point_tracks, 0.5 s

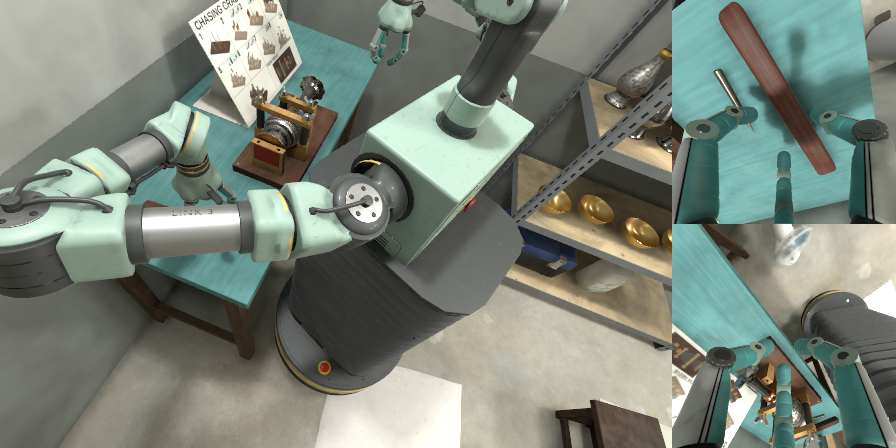R 136 -481 936, -18 53 83, 10 85 -52, 28, tips 0 -22 147, 19 11 147, -19 11 147. L -298 -30 742, -18 53 83, -25 79 -56, 68, tips 0 42 147, 36 -21 146, -36 -21 147. Base. Camera 1522, 18 -53 -83
0: (396.3, 11.7, 0.836)
1: (380.8, 51.5, 0.948)
2: (383.7, 61.1, 0.923)
3: (0.000, -0.022, 0.147)
4: (0.019, 0.011, 0.147)
5: (-0.019, 0.011, 0.147)
10: (195.3, 175.4, 0.643)
11: (195.1, 225.1, 0.717)
12: (213.4, 195.6, 0.767)
13: (0.000, 0.042, 0.147)
14: (0.036, -0.021, 0.146)
15: (-0.036, -0.021, 0.147)
base: (0.000, 0.000, 0.000)

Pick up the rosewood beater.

0: (396.3, 11.7, 0.836)
1: (380.9, 51.5, 0.948)
2: (383.7, 61.1, 0.923)
3: (0.000, -0.021, 0.146)
4: (0.018, 0.010, 0.146)
10: (200.8, 188.6, 0.673)
11: (199.6, 234.7, 0.747)
12: (216.9, 205.6, 0.797)
13: (0.000, 0.042, 0.146)
14: (0.036, -0.021, 0.147)
